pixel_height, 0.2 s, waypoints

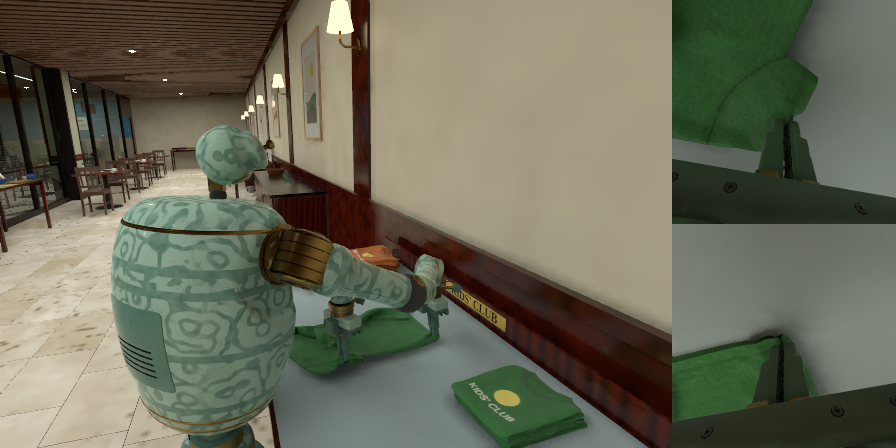R 294 627 1133, 10 99 -3, 32 -6 -95, 3. L 6 593 957, 3 100 -7, 61 -7 -79, 4. Base. Camera 659, -1 23 97, 100 3 0

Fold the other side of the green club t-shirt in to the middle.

R432327039498500495503 L341345085496507498502 B500500500
